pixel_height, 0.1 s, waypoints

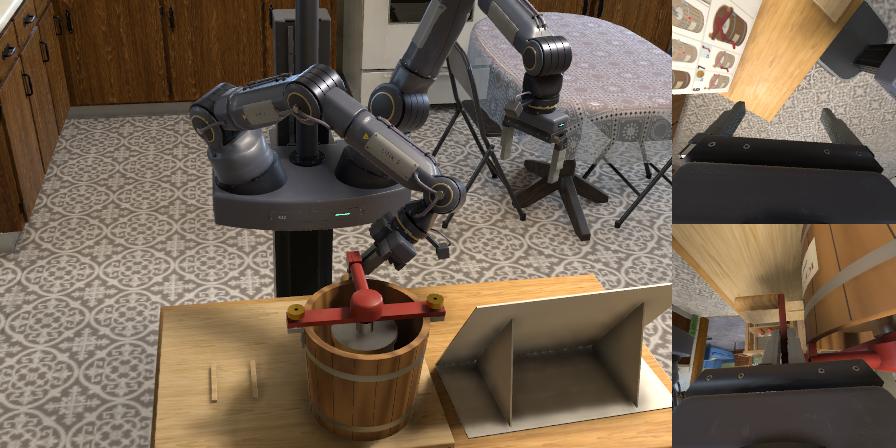R 51 840 1183, -70 71 -10, 14 0 -99, 9. L 394 699 1362, 0 100 1, -62 0 79, 110. Base. Camera 1045, 1 53 85, 100 -2 0

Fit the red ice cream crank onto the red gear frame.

R354271204501500500519 L528164345499501501500 B500501500
